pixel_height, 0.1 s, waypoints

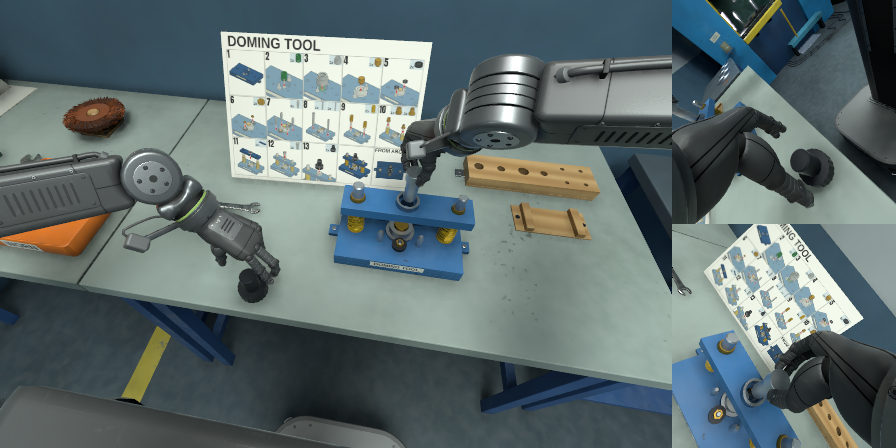R 125 354 365, 0 100 0, -23 0 97, 23, tips 12 21 104, 20 56 105, 5 57 105, -9 36 47, -18 35 42. L -149 470 256, 0 100 0, -96 0 29, 78, tips 12 6 105, 20 -84 106, 6 -84 106, -8 -34 55, -18 -33 50. Base. Head 9 53. Camera 548, 0 80 60, 100 0 0

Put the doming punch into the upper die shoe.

R411182170500500500485t501518495i499491497m500492497r500500500l501499501 L245267079500498500499t500501500m500500500r500500499l500500500 B500500499 E499500
